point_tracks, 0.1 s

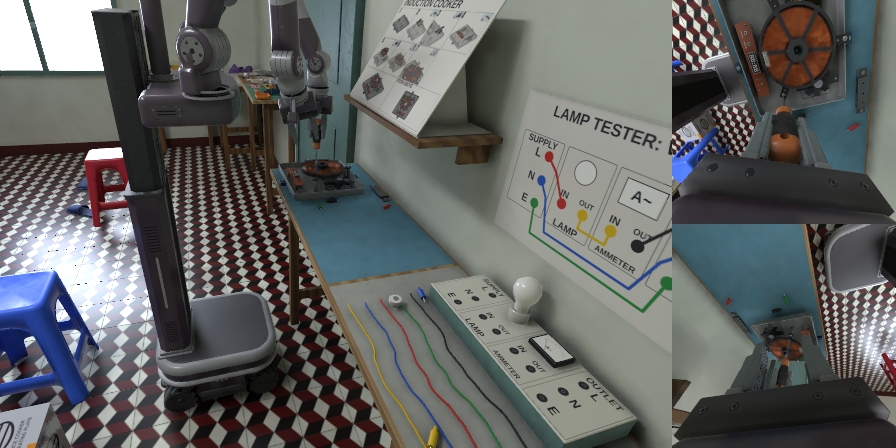R -86 -249 1126, 14 60 79, -97 24 0, 48. L -64 -302 1336, -5 87 49, 99 10 -7, 32. Base. Camera 603, 5 -87 -49
0: (295.2, 99.1, 1.031)
1: (316.4, 132.0, 1.126)
2: (292.9, 137.7, 1.126)
10: (316.9, 96.2, 1.277)
11: (323.7, 133.5, 1.334)
12: (308.2, 132.3, 1.338)
base: (0.000, 0.000, 0.000)

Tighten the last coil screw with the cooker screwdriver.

0: (295.1, 99.1, 1.032)
1: (316.3, 132.0, 1.126)
2: (292.8, 137.7, 1.126)
10: (316.6, 96.2, 1.276)
11: (321.5, 132.5, 1.342)
12: (309.4, 133.3, 1.327)
